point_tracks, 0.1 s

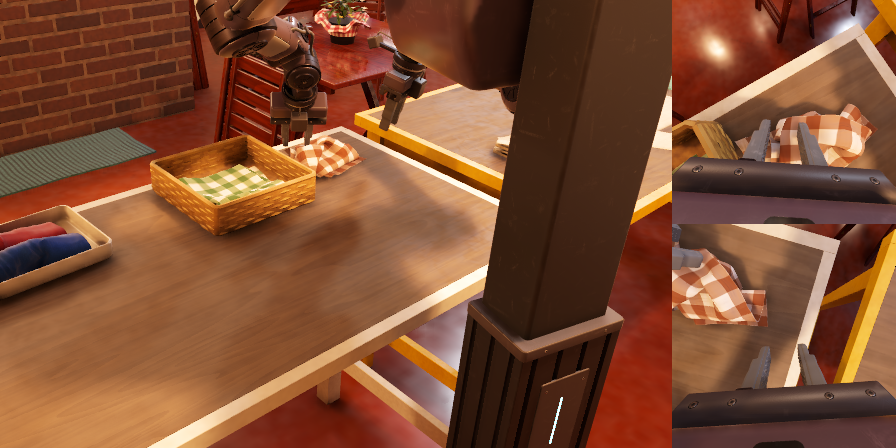R 113 -218 1549, -25 78 58, 47 -42 78, 34. L -83 -177 1527, -9 55 83, 99 -1 11, 33. Base. Camera 666, 4 -87 -50
0: (405.8, 69.1, 1.480)
1: (382.9, 124.0, 1.528)
2: (393.4, 116.1, 1.570)
10: (298.0, 99.0, 1.427)
11: (308.1, 138.5, 1.530)
12: (282.5, 138.4, 1.524)
base: (0.000, 0.000, 0.000)

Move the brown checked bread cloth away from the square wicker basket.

0: (405.8, 69.0, 1.480)
1: (383.0, 124.0, 1.528)
2: (393.4, 116.1, 1.570)
10: (298.3, 101.2, 1.432)
11: (308.3, 140.4, 1.535)
12: (282.8, 140.4, 1.529)
